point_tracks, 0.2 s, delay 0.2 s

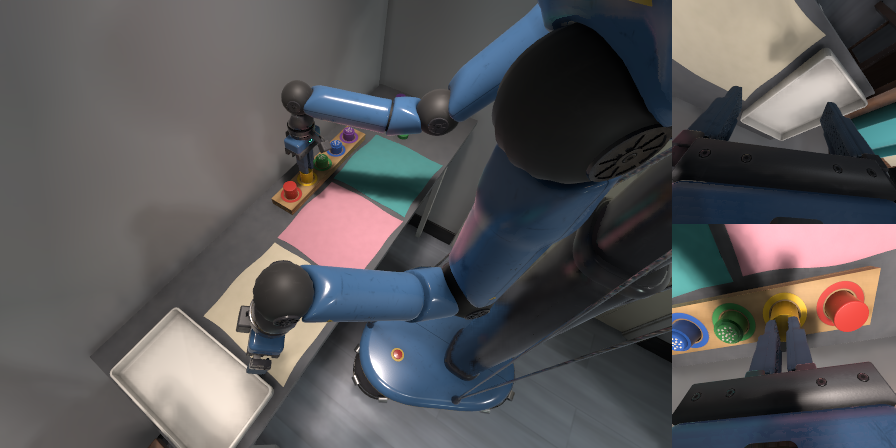R -86 -166 928, 1 56 83, -58 68 -45, 13. L -136 204 576, -32 53 79, -2 82 -57, 94. Base. Camera 748, -1 -56 -83
0: (301.1, 132.4, 0.829)
1: (308.6, 162.0, 0.935)
2: (301.6, 168.8, 0.920)
10: (269.8, 316.4, 0.481)
11: (254.2, 371.3, 0.543)
12: (263.7, 305.9, 0.608)
base: (0.000, 0.000, 0.000)

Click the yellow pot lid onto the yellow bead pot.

0: (301.1, 132.1, 0.828)
1: (312.2, 158.3, 0.943)
2: (297.7, 172.3, 0.912)
10: (269.9, 316.5, 0.482)
11: (254.3, 371.3, 0.544)
12: (263.8, 305.9, 0.608)
